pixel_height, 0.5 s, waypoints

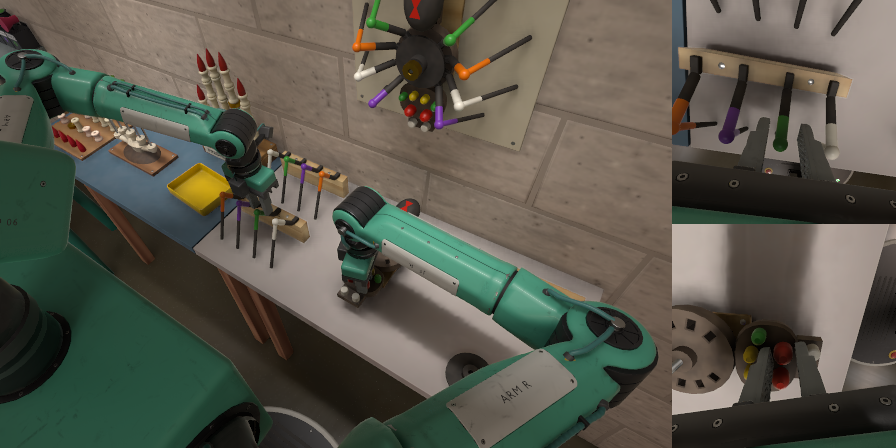R -1 723 453, 1 100 0, -34 0 -94, 24. L -226 676 634, 2 100 3, 82 0 -57, 30. Base. Camera 801, -6 76 64, 100 8 0

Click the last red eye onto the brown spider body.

R364276093500501501500 L260205125500500500500 B500500500
